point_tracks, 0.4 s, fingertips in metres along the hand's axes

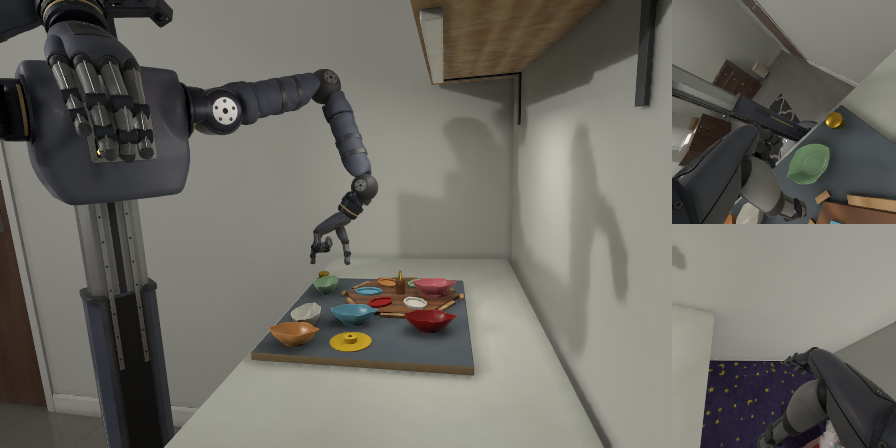R -223 -79 450, 6 98 18, 63 10 -77, 96, tips 15 -12 123, 21 106 124, 4 106 125, -13 107 122, -28 104 102. L -18 99 1184, 1 100 -1, 96 -1 -27, 57, tips 14 3 124, 15 -95 125, 6 -43 74, -10 -40 66, -21 -40 59. Base. Camera 1250, -6 -98 -19
0: (104.9, 26.1, 0.428)
1: (109.6, 149.5, 0.494)
2: (137.8, 145.9, 0.405)
3 thumb: (0.015, -0.012, 0.123)
4 index: (0.021, 0.106, 0.124)
5 middle: (0.004, 0.106, 0.125)
6 ring: (-0.013, 0.107, 0.122)
7 little: (-0.028, 0.104, 0.102)
10: (328.1, 215.4, 1.185)
11: (342.1, 259.0, 1.173)
12: (315.4, 258.8, 1.194)
13 thumb: (0.014, 0.003, 0.124)
14 index: (0.015, -0.095, 0.125)
15 middle: (0.006, -0.043, 0.074)
16 ring: (-0.010, -0.040, 0.066)
17 little: (-0.021, -0.040, 0.059)
base: (0.000, 0.000, 0.000)

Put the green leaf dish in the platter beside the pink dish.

0: (104.0, 26.9, 0.427)
1: (108.9, 150.4, 0.493)
2: (137.0, 147.1, 0.404)
10: (325.9, 229.3, 1.194)
11: (338.6, 273.0, 1.181)
12: (312.8, 271.7, 1.207)
13 thumb: (0.015, 0.003, 0.124)
15 middle: (0.006, -0.044, 0.074)
16 ring: (-0.010, -0.041, 0.066)
